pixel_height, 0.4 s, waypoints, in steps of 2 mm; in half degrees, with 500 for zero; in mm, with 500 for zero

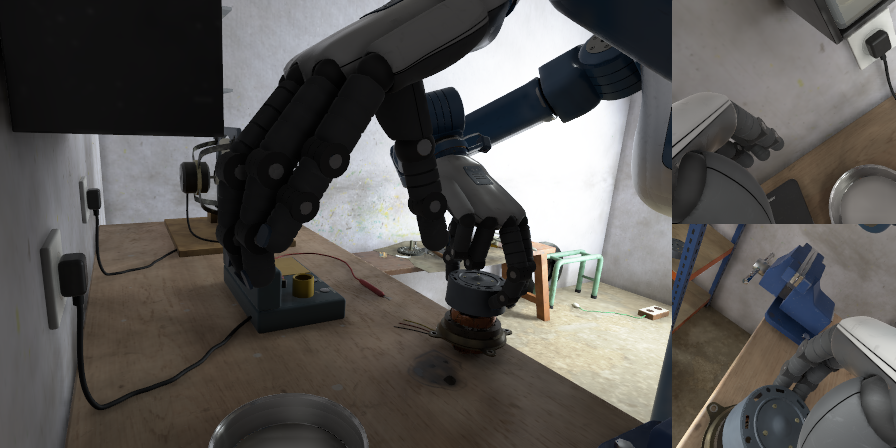R 229 227 620, -1 100 3, 45 3 -89, 83, tips 21 10 177, 34 115 178, 9 113 178, -14 60 79, -31 60 72. L 14 84 317, 0 100 0, 89 0 45, 136, tips 21 15 175, 30 -148 177, 6 -149 178, -18 -150 173, -40 -147 146. Camera 1215, 1 22 97, 100 -4 0

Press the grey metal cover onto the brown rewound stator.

R479296483507500503486t503543494i498478497m499479495r500501500l501500500 L349238565500500500500
